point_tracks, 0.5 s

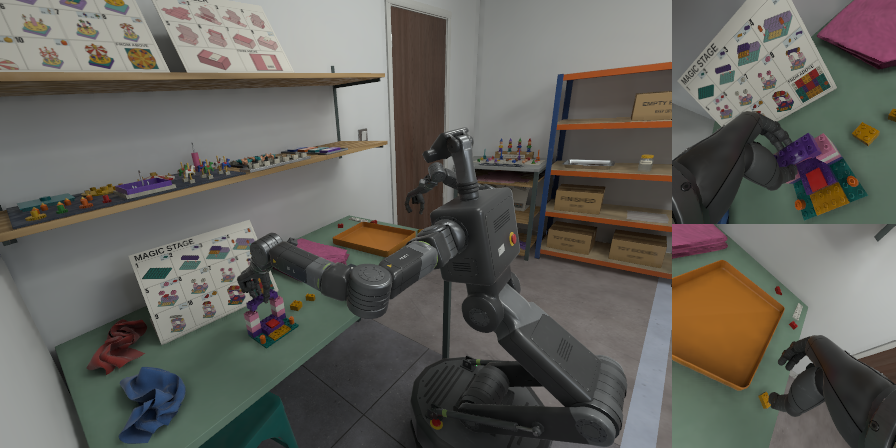R 390 -65 1586, 9 93 34, -72 -17 67, 44, tips 15 17 125, 24 76 125, 6 76 125, -10 40 66, -21 39 60. L -234 226 1005, 9 94 34, 75 17 -64, 26, tips 15 -24 124, 24 -64 126, 6 -65 125, -10 -43 56, -22 -41 51. Base. Camera 648, -9 -94 -34
0: (413.9, 186.1, 1.545)
1: (420.0, 210.8, 1.565)
2: (408.5, 208.9, 1.608)
3: (0.015, 0.017, 0.125)
4: (0.024, 0.076, 0.125)
5: (0.006, 0.076, 0.125)
6: (-0.010, 0.040, 0.066)
7: (-0.021, 0.039, 0.060)
10: (253.3, 261.0, 0.964)
11: (264.5, 297.7, 0.990)
12: (255.7, 293.2, 1.020)
13: (0.015, -0.024, 0.124)
14: (0.024, -0.064, 0.126)
15: (0.006, -0.065, 0.125)
16: (-0.010, -0.043, 0.056)
17: (-0.022, -0.041, 0.051)
base: (0.000, 0.000, 0.000)

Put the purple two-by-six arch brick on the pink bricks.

4: (0.023, 0.076, 0.125)
7: (-0.021, 0.039, 0.059)
10: (253.5, 263.3, 0.970)
11: (263.5, 299.0, 1.000)
12: (257.5, 296.0, 1.020)
13: (0.018, -0.050, 0.116)
14: (0.022, -0.050, 0.121)
15: (0.005, -0.054, 0.121)
17: (-0.021, -0.041, 0.052)
